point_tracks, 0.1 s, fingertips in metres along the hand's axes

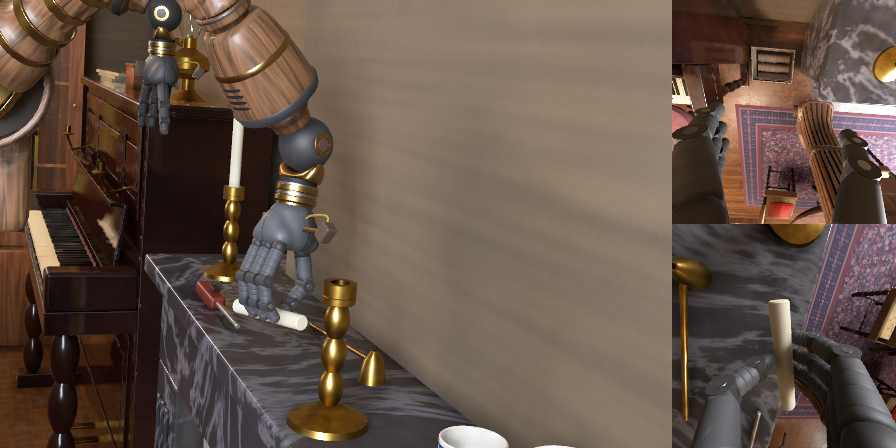R -85 118 1246, -19 98 -4, -72 -16 -67, 15, tips 0 -17 144, 23 16 147, 0 16 147, -23 16 147. L -386 -217 1968, -9 98 18, 36 20 -91, 126, tips 0 76 145, 23 -74 147, 0 -74 147, -23 -74 147. Camera 429, 9 -98 -18
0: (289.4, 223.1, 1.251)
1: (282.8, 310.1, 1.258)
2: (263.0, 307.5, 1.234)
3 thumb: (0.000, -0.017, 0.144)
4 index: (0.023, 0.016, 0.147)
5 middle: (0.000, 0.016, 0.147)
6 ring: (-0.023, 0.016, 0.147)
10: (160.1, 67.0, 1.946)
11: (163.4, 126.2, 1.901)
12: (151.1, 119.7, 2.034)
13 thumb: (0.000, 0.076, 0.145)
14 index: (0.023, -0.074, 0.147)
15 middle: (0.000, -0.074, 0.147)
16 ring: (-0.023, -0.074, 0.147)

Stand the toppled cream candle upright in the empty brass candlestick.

0: (290.2, 215.8, 1.243)
1: (277.0, 303.0, 1.236)
2: (266.5, 300.5, 1.220)
3 thumb: (0.000, -0.005, 0.140)
4 index: (0.023, 0.009, 0.144)
5 middle: (0.000, 0.009, 0.144)
6 ring: (-0.023, 0.009, 0.144)
10: (159.9, 66.9, 1.946)
11: (163.2, 126.1, 1.901)
12: (150.9, 119.7, 2.034)
